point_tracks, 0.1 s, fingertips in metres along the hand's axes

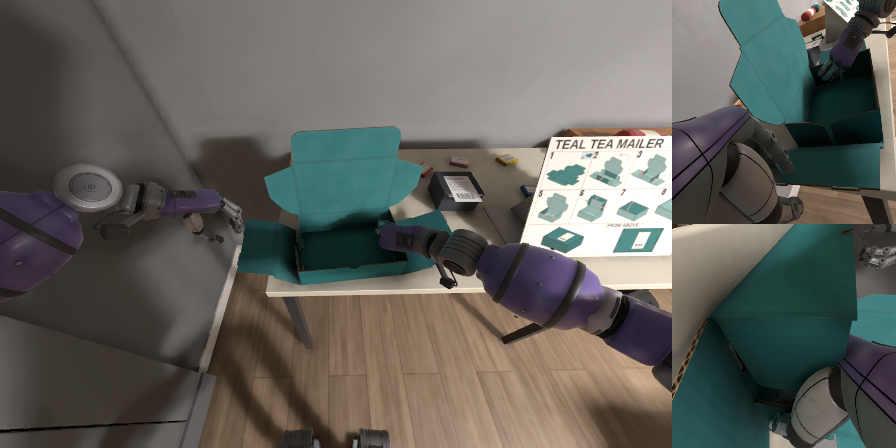R 148 24 626, 6 -21 98, -100 -4 5, 0, tips 15 34 123, 21 45 124, 5 49 123, -12 51 121. L -244 20 503, 20 64 74, -76 58 -29, 26, tips 15 -27 124, 21 -67 125, 4 -67 125, -12 -67 122. Base. Head 0 50. Camera 520, 0 -64 -76
0: (397.1, 244.7, 0.509)
1: (391.6, 231.9, 0.625)
2: (384.3, 231.6, 0.626)
3 thumb: (0.015, 0.034, 0.123)
4 index: (0.021, 0.045, 0.124)
5 middle: (0.005, 0.049, 0.123)
6 ring: (-0.012, 0.051, 0.121)
10: (190.0, 192.2, 0.414)
11: (217.2, 237.8, 0.497)
12: (235.5, 225.9, 0.510)
13 thumb: (0.015, -0.027, 0.124)
14 index: (0.021, -0.067, 0.125)
15 middle: (0.004, -0.067, 0.125)
16 ring: (-0.012, -0.067, 0.122)
base: (0.000, 0.000, 0.000)
head: (-0.001, 0.872)

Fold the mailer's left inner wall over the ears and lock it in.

0: (397.6, 247.5, 0.516)
1: (392.2, 233.4, 0.632)
2: (385.0, 233.1, 0.633)
3 thumb: (0.018, 0.060, 0.112)
4 index: (0.018, 0.029, 0.115)
5 middle: (0.005, 0.043, 0.120)
6 ring: (-0.012, 0.046, 0.119)
10: (183.2, 196.9, 0.421)
11: (212.9, 241.6, 0.502)
12: (230.5, 228.8, 0.517)
13 thumb: (0.015, -0.026, 0.124)
